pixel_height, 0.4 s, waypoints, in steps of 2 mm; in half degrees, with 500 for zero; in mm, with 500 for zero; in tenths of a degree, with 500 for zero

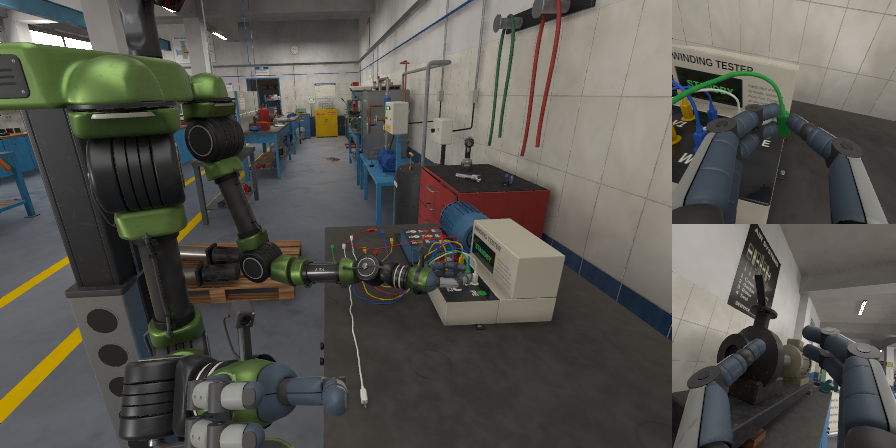R -35 191 172, 47 -58 -67, -88 -26 -40, 40, tips 0 -29 145, 12 28 147, -12 28 146. L 311 439 782, 99 2 16, 16 -7 -98, 6, tips 0 11 144, 12 -12 146, -12 -12 146. Base. Camera 1531, -1 35 94, 100 3 0

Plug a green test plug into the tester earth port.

R290406670500500500501t500500500i500501500m500500500 L479277531527498512494t500482491i500515493m500516493 B500500500
